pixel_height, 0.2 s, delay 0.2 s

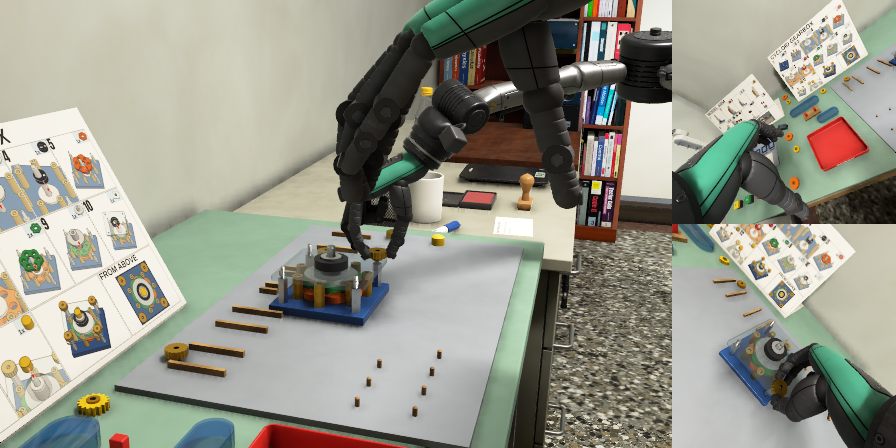R 60 332 1009, -1 100 0, -100 -1 3, 19, tips 16 29 125, 24 63 125, 6 63 125, -10 40 65, -21 39 59. L 74 102 434, 0 100 0, 98 0 -22, 96, tips 15 12 123, 21 -106 124, 4 -106 125, -13 -107 122, -28 -104 102. Base. Camera 408, 0 28 96, 100 -1 0

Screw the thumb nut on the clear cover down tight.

R376247077500529499483t503539482i497481493m499483491r500500496l501501496 L461180307 B500500500
